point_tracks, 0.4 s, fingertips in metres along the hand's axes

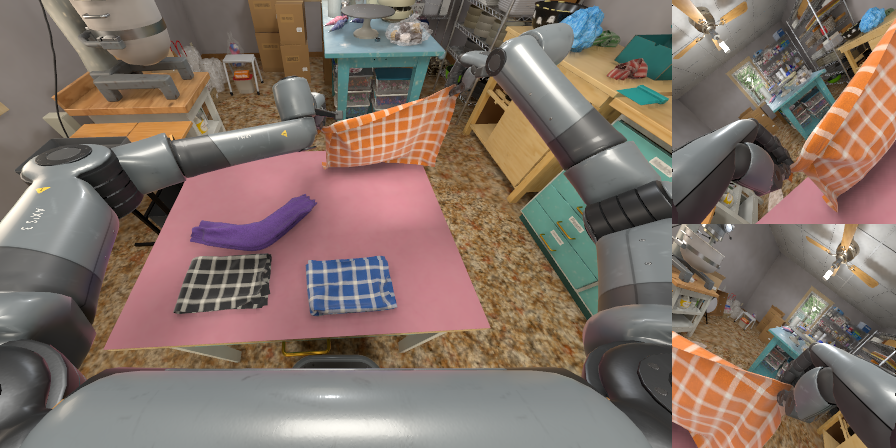R 328 -374 633, -10 27 96, -21 -95 24, 0, tips 16 47 120, 24 56 124, 6 56 124, -13 50 121. L -48 -288 663, 6 30 95, -8 95 -30, 0, tips 17 -50 120, 24 -58 125, 6 -51 123, -13 -50 121. Base. Head 0 54. Camera 695, 0 -58 -81
0: (482.3, 47.5, 0.518)
1: (452.4, 93.6, 0.631)
2: (450.0, 87.9, 0.636)
3 thumb: (0.016, 0.047, 0.120)
4 index: (0.024, 0.056, 0.124)
5 middle: (0.006, 0.056, 0.124)
6 ring: (-0.013, 0.050, 0.121)
10: (312.6, 90.6, 0.549)
11: (318.4, 128.4, 0.660)
12: (319.1, 122.9, 0.666)
13 thumb: (0.017, -0.050, 0.120)
14 index: (0.024, -0.058, 0.125)
15 middle: (0.006, -0.051, 0.123)
16 ring: (-0.013, -0.050, 0.121)
base: (0.000, 0.000, 0.000)
head: (-0.001, 0.949)

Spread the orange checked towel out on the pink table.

0: (483.7, 66.3, 0.523)
1: (453.9, 108.9, 0.636)
2: (451.6, 103.1, 0.641)
3 thumb: (0.021, 0.070, 0.107)
4 index: (0.022, 0.037, 0.116)
5 middle: (0.006, 0.046, 0.120)
10: (314.1, 98.6, 0.545)
11: (319.3, 136.0, 0.655)
12: (320.1, 130.4, 0.661)
13 thumb: (0.022, -0.071, 0.107)
14 index: (0.023, -0.036, 0.116)
15 middle: (0.006, -0.045, 0.120)
head: (-0.001, 0.946)
